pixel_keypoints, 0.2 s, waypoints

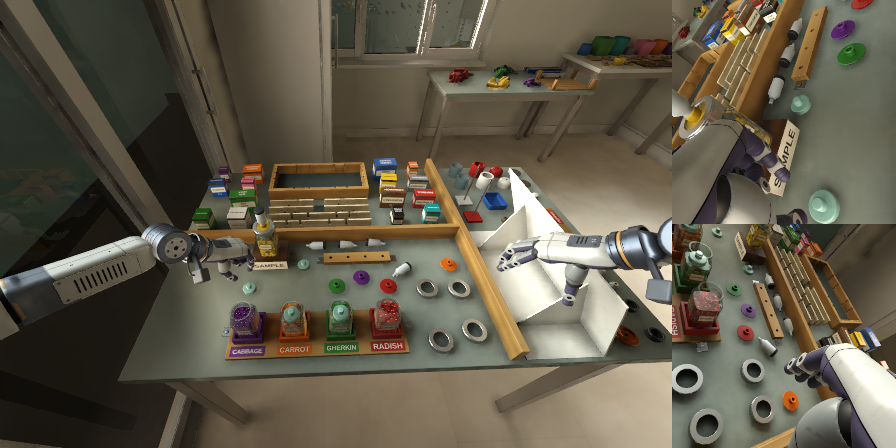R 386 113 525, 0 70 72, -73 -49 47, 96, tips 15 -12 123, 21 106 124, 4 106 125, -13 107 122, -28 104 102. L -253 130 723, 0 69 72, -74 49 -46, 16, tips 15 -25 124, 15 -69 126, 6 -43 74, -10 -40 66, -21 -39 59. Base. Camera 698, 0 -70 -72

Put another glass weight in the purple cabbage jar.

R734525501t500500500r500500500 L394530506402576508411568503t500500500i500501500m500500500l500500500 B500500500
